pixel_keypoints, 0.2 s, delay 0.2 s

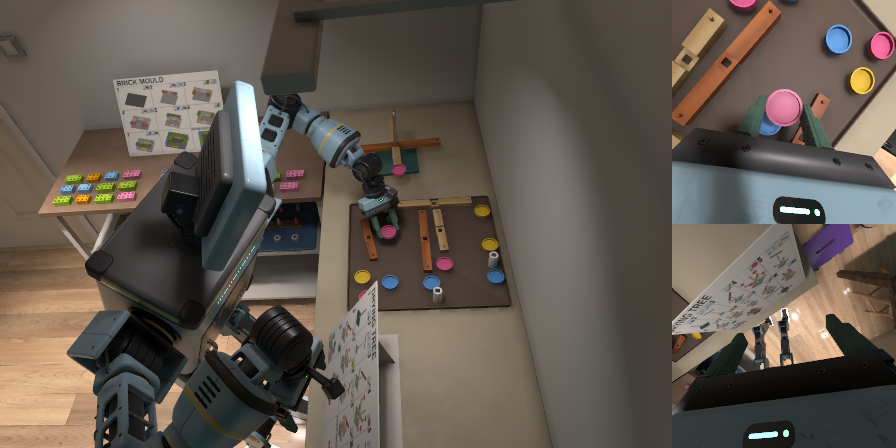R -54 303 909, 13 65 75, -39 73 -56, 110. L 158 19 1566, 32 88 35, -89 41 -21, 47. Base. Camera 1274, -12 -65 -75

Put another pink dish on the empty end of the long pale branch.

R456707500 L530419516540475516553460521 B500500500
